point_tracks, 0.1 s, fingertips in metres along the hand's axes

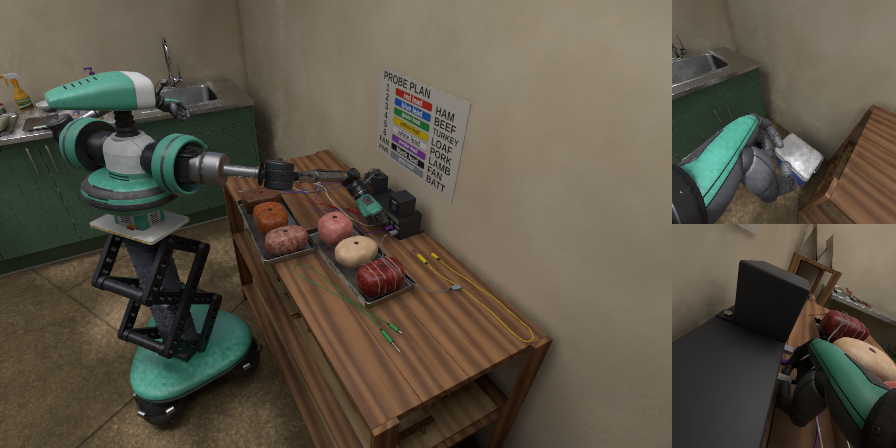R 177 7 1526, 37 79 48, 37 35 -86, 0, tips 15 36 105, 19 57 108, 6 46 62, -10 43 56, -22 42 51. L -680 -479 1839, 59 70 41, -6 54 -84, 11, tips 17 -28 106, 17 -66 108, 6 -44 74, -10 -40 66, -21 -39 60. Base. Camera 905, 0 -82 -57
0: (370.9, 199.1, 1.469)
1: (380.0, 224.0, 1.535)
2: (382.5, 225.9, 1.517)
3 thumb: (0.015, 0.036, 0.105)
4 index: (0.019, 0.057, 0.108)
5 middle: (0.006, 0.046, 0.062)
6 ring: (-0.010, 0.043, 0.056)
7 little: (-0.022, 0.042, 0.051)
10: (167.5, 97.5, 1.790)
11: (186.1, 120.1, 1.826)
12: (188.6, 117.9, 1.852)
13 thumb: (0.017, -0.028, 0.106)
14 index: (0.017, -0.066, 0.108)
15 middle: (0.006, -0.044, 0.074)
16 ring: (-0.010, -0.040, 0.066)
17 little: (-0.021, -0.039, 0.060)
base: (0.000, 0.000, 0.000)

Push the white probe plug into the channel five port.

0: (372.4, 198.2, 1.471)
1: (381.3, 223.0, 1.538)
2: (383.8, 224.9, 1.520)
3 thumb: (0.021, 0.058, 0.091)
4 index: (0.024, 0.036, 0.092)
5 middle: (0.007, 0.046, 0.062)
10: (168.2, 97.5, 1.791)
11: (186.7, 120.1, 1.827)
12: (189.2, 118.0, 1.853)
13 thumb: (0.016, -0.028, 0.106)
15 middle: (0.006, -0.043, 0.074)
17 little: (-0.021, -0.039, 0.059)
